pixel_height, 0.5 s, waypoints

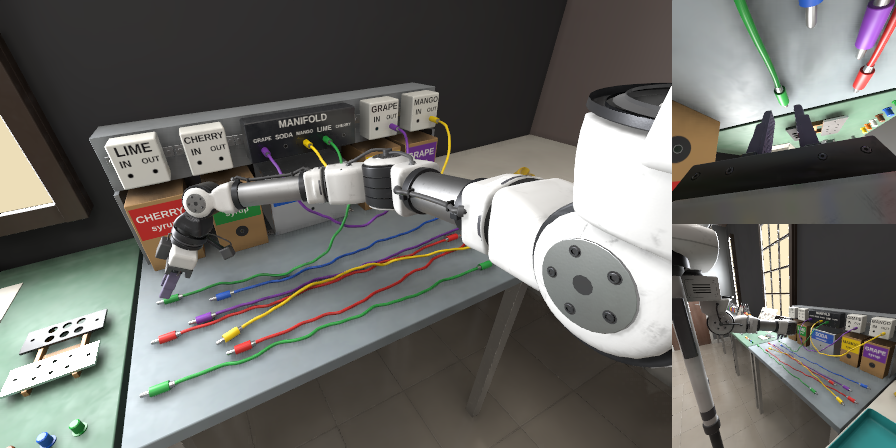R -393 456 492, -53 82 -21, 37 0 -93, 28. Base. Camera 499, -3 54 84, 100 5 0

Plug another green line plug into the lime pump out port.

R173296012497500509472 B500500500
